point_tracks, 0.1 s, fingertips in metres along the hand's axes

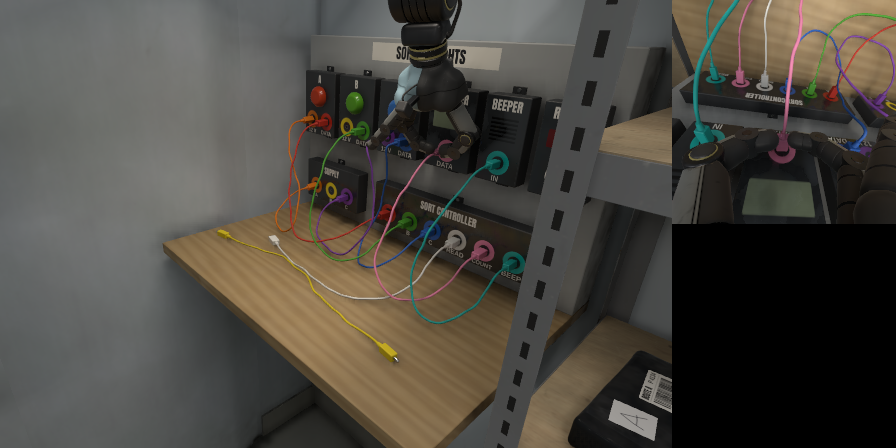R 187 -131 808, 22 74 63, -75 -28 59, 10, tips 0 -19 157, 30 125 157, 0 14 160, -30 126 156. Camera 447, 3 -92 -40
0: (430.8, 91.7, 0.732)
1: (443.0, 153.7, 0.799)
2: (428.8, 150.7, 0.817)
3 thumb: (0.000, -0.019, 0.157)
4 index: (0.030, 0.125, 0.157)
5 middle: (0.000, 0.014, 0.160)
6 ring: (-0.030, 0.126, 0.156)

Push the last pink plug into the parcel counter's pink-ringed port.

0: (430.8, 92.2, 0.733)
1: (440.6, 153.8, 0.803)
2: (431.0, 151.7, 0.815)
3 thumb: (0.000, 0.000, 0.145)
4 index: (0.030, 0.127, 0.156)
5 middle: (0.000, -0.015, 0.139)
